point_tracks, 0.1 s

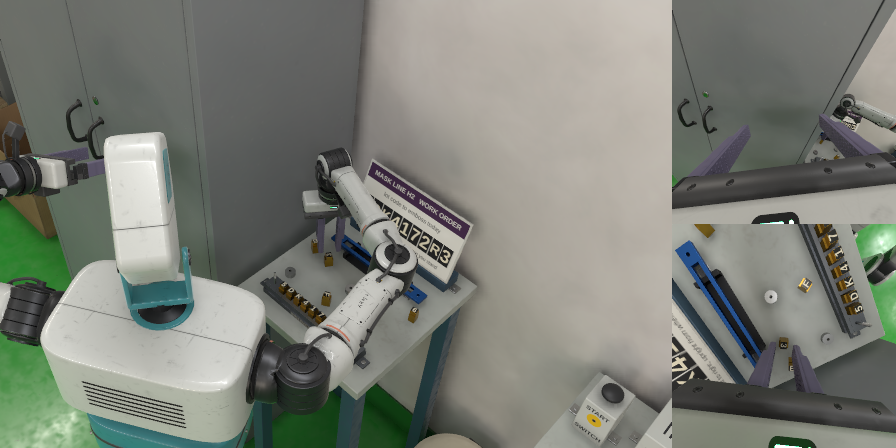R -16 51 1812, -5 70 71, -99 8 -15, 30. L -454 -133 1493, 55 -25 79, 83 13 -54, 128. Base. Camera 1405, 5 -70 -72
0: (330.6, 208.8, 1.727)
1: (338.7, 243.7, 1.816)
2: (317.8, 245.4, 1.809)
10: (52.2, 167.3, 1.397)
11: (129.9, 158.7, 1.453)
12: (79.6, 152.7, 1.533)
base: (0.000, 0.000, 0.000)

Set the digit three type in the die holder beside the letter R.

0: (330.8, 210.1, 1.731)
1: (339.0, 244.5, 1.821)
2: (318.3, 246.6, 1.814)
10: (52.3, 167.3, 1.397)
11: (130.0, 158.7, 1.453)
12: (79.8, 152.7, 1.533)
